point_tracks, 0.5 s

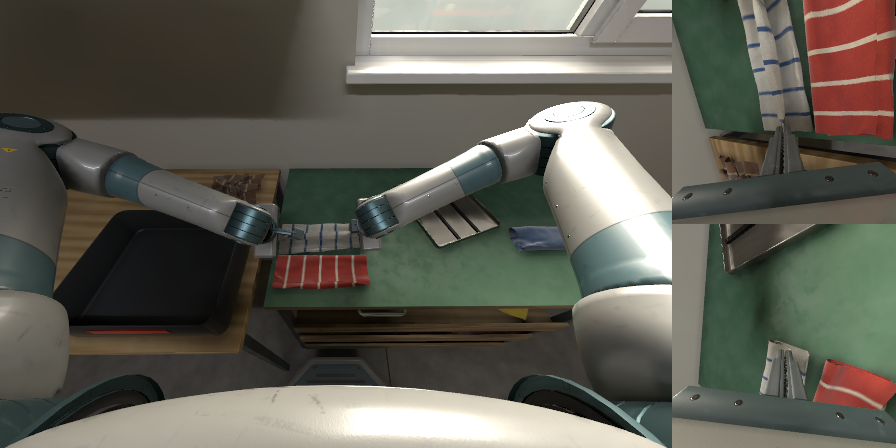R 80 23 703, 0 14 99, 7 99 -14, 2. L -170 39 690, -1 15 99, 0 99 -15, 2. Base. Head 0 52. Camera 622, 0 -61 -79
0: (365.9, 225.4, 0.584)
1: (360.2, 226.9, 0.704)
2: (360.8, 234.0, 0.701)
10: (268.7, 231.2, 0.571)
11: (279.8, 239.1, 0.688)
12: (280.0, 231.9, 0.692)
base: (0.000, 0.000, 0.000)
head: (0.001, 0.908)

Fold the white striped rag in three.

0: (365.2, 233.9, 0.593)
1: (359.7, 233.5, 0.713)
2: (360.2, 239.8, 0.711)
10: (269.8, 240.7, 0.581)
11: (280.7, 245.4, 0.699)
12: (280.8, 238.9, 0.701)
head: (0.004, 0.907)
